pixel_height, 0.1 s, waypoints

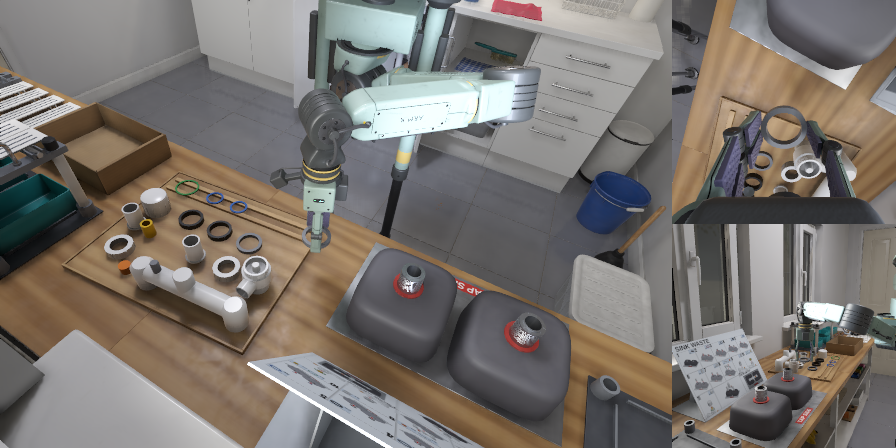R 3 530 489, -1 100 0, -3 0 -100, 56. Base. Camera 659, 5 72 69, 100 -7 0

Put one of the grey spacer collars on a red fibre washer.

R368235175501500499494 B500500500
